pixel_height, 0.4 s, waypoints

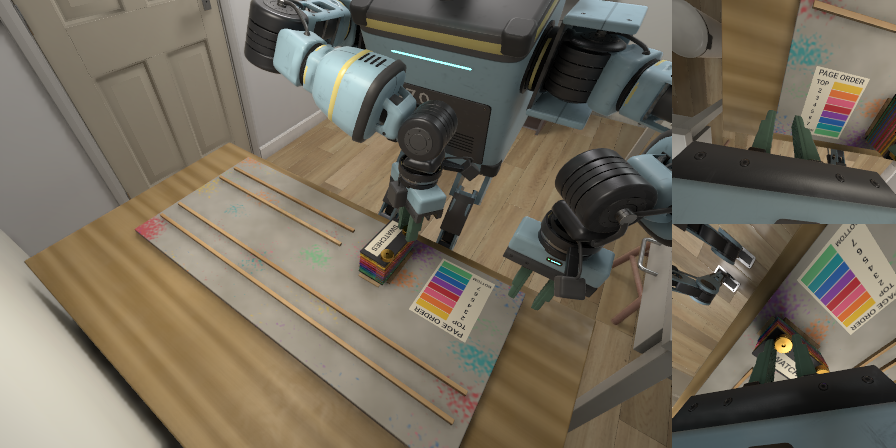R 129 478 449, -1 100 -1, 29 -1 -96, 23. L 285 458 289, -1 100 0, -79 -1 61, 24. Base. Camera 561, -1 72 70, 100 2 0

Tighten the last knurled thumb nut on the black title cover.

R408229082500507500494 L526294103 B500500500
